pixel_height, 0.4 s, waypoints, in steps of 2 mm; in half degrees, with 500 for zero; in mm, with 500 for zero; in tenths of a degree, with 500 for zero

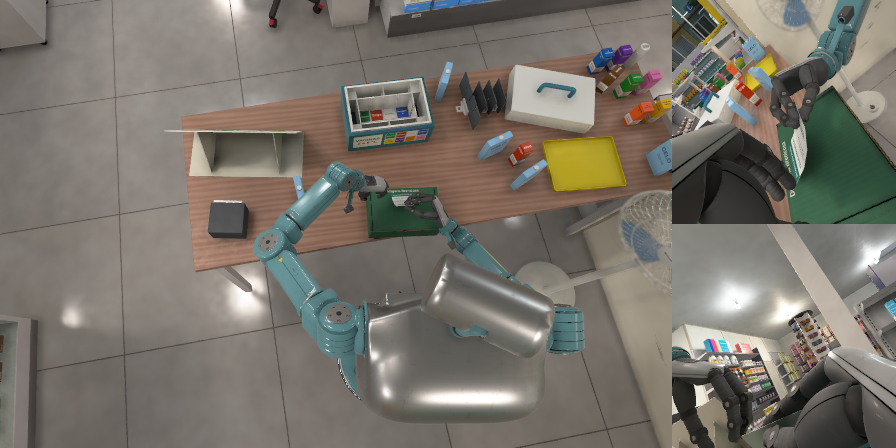R 241 1340 481, -99 8 14, 8 -45 89, 0, tips 15 40 124, 21 50 126, 4 52 125. L 121 1328 506, 0 100 0, -96 0 -29, 32, tips 15 -23 125, 21 -70 125, 4 -70 126. Base. Camera 2278, 0 96 30, 100 0 0

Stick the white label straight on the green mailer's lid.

R407208460478500499500t502508497i499492497m501497498 L371195475500498499500t500500499i500500500m500500499 B500500500
